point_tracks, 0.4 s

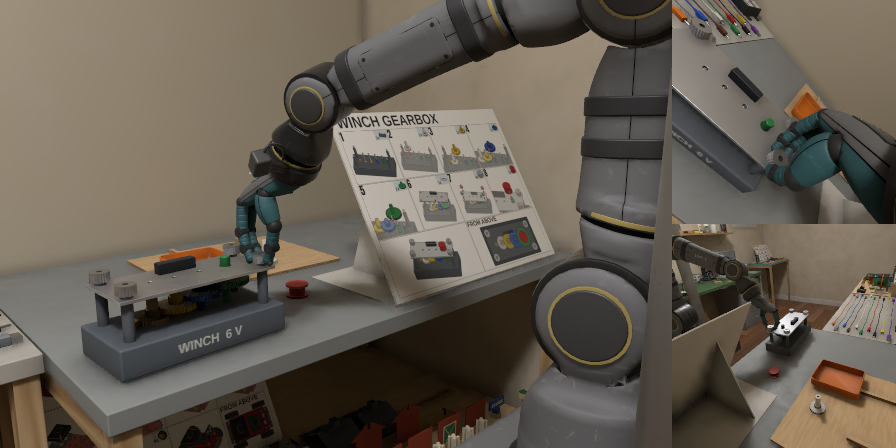R -92 38 750, 2 98 19, -67 -13 73, 15, tips 13 26 104, 20 52 106, 5 53 105. Base. Camera 290, -1 -98 -20
0: (256.2, 156.2, 0.727)
1: (268.7, 256.0, 0.737)
2: (252.5, 251.3, 0.763)
3: (0.013, 0.026, 0.104)
4: (0.020, 0.052, 0.106)
5: (0.005, 0.053, 0.105)
base: (0.000, 0.000, 0.000)

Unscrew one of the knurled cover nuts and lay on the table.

0: (257.7, 156.4, 0.727)
1: (269.4, 253.6, 0.751)
2: (252.8, 253.9, 0.751)
3: (0.013, 0.037, 0.101)
4: (0.019, 0.043, 0.102)
5: (0.005, 0.045, 0.102)
